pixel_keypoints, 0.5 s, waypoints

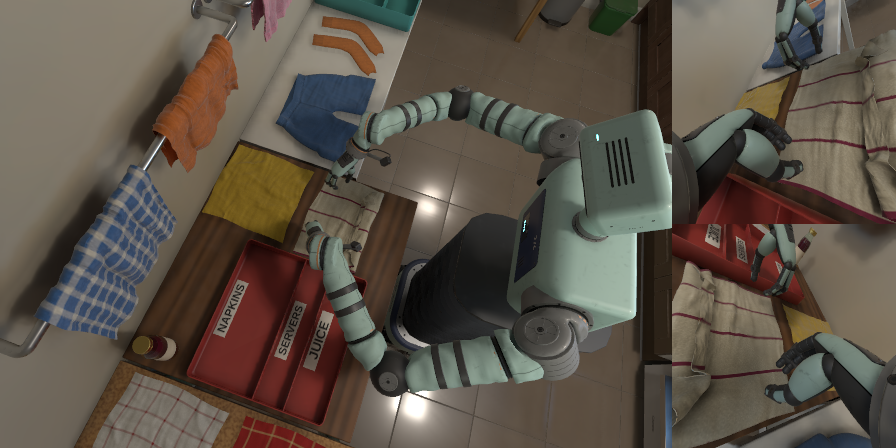R 16 -120 1095, 0 43 90, -89 42 -20, 27, tips 13 20 104, 18 59 106, 4 59 106. L -50 45 1024, 1 37 93, 43 83 -34, 26, tips 13 -20 104, 18 -59 105, 4 -59 105. Base. Camera 1024, 8 -37 -92

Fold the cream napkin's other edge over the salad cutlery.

R502403504508435505489436507t500500500i500499500m500500500 L474496507481531508467511504t500500500i500500500m500500500 B500500500
